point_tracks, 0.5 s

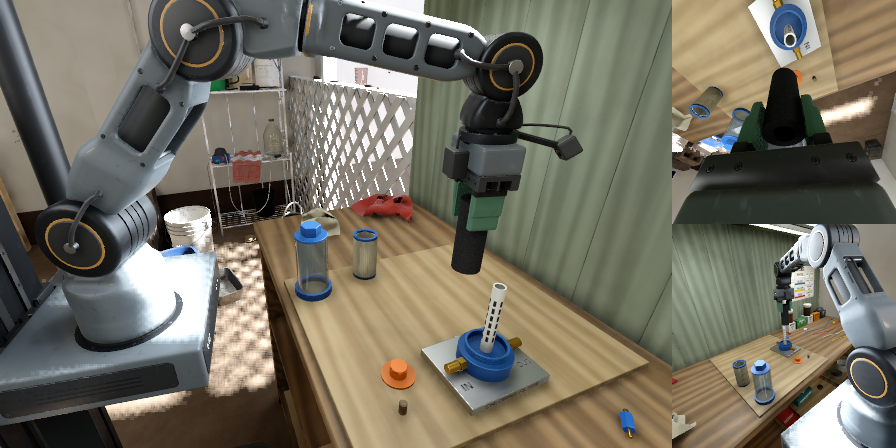R 193 -14 489, 2 90 43, 9 43 -90, 40. Base. Camera 497, -1 -90 -43
0: (487.9, 125.1, 0.436)
1: (463.9, 204.5, 0.516)
2: (483.2, 222.0, 0.462)
base: (0.000, 0.000, 0.000)

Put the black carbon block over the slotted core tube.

0: (533.5, 122.9, 0.420)
1: (503.6, 206.4, 0.496)
2: (524.8, 222.0, 0.449)
